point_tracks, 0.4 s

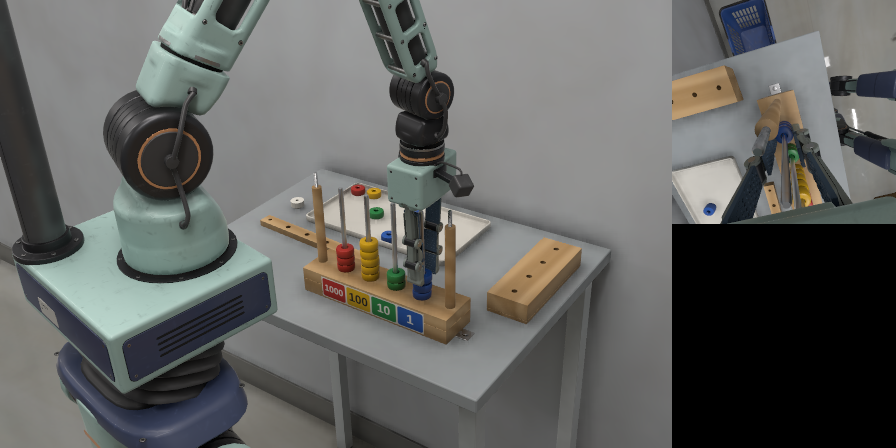R 133 63 1263, 6 87 49, -62 41 -67, 29. Base. Camera 781, -7 -87 -49
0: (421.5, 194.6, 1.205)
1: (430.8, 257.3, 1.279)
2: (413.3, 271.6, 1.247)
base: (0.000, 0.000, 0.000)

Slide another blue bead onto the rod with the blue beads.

0: (421.3, 194.9, 1.204)
1: (432.6, 256.0, 1.283)
2: (410.9, 273.7, 1.243)
